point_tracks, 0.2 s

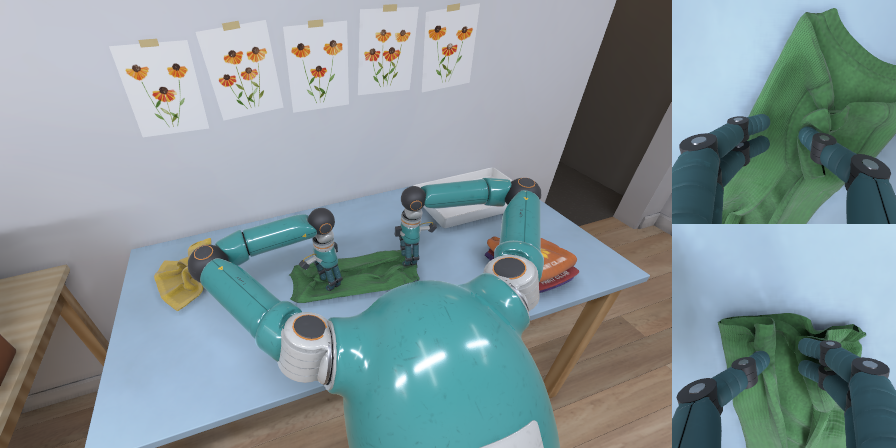R 231 108 1164, 4 77 64, 16 62 -76, 26, tips 0 -22 146, 12 21 146, -12 21 147. L -27 173 1088, 5 77 64, -57 -50 65, 27, tips 0 23 146, 12 -21 147, -12 -21 147. Base. Camera 843, -6 -80 -60
0: (408.8, 228.0, 1.087)
1: (403.2, 250.9, 1.181)
2: (407.6, 260.7, 1.146)
3: (0.000, -0.022, 0.146)
4: (0.012, 0.021, 0.146)
5: (-0.012, 0.021, 0.147)
10: (323.5, 251.2, 1.011)
11: (322.2, 274.6, 1.103)
12: (330.7, 283.8, 1.073)
13: (0.000, 0.023, 0.146)
14: (0.012, -0.021, 0.147)
15: (-0.012, -0.021, 0.147)
base: (0.000, 0.000, 0.000)

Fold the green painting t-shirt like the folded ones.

0: (409.0, 225.6, 1.080)
1: (403.9, 249.7, 1.172)
2: (408.4, 259.3, 1.136)
4: (0.012, 0.022, 0.147)
10: (323.0, 249.2, 1.003)
11: (322.1, 274.0, 1.092)
12: (330.6, 283.0, 1.061)
15: (-0.012, -0.022, 0.147)
